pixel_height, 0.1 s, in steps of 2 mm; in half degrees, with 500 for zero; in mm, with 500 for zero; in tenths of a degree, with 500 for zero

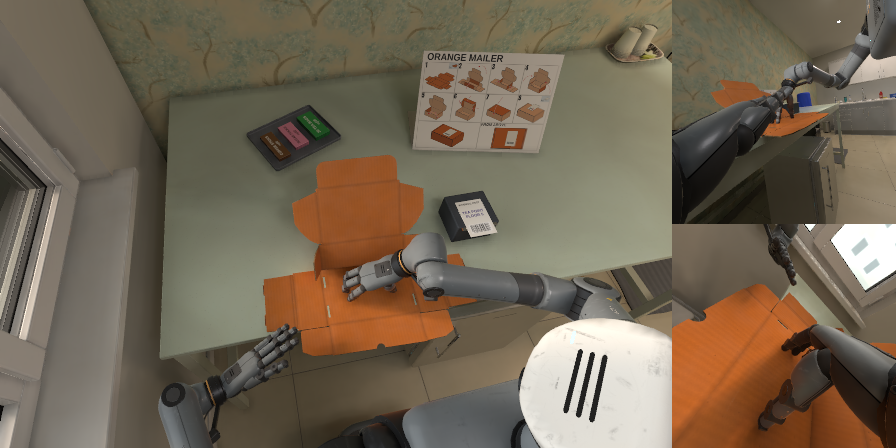R 105 922 400, -4 99 10, -99 -3 -13, 96, tips 17 -13 122, 29 101 125, 6 107 124, -18 106 121. L -105 940 200, 78 62 9, -40 60 -69, 29, tips 59 -103 74, 33 -143 97, 6 -153 101, -22 -145 97. Base. Camera 1938, 1 84 55, 100 -2 0

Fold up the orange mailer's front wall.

R370291505497501497489t500504501i499490502m500500500r500500500 L283379489518505503499t499500500i500501500m500500499r500500500 B500500500
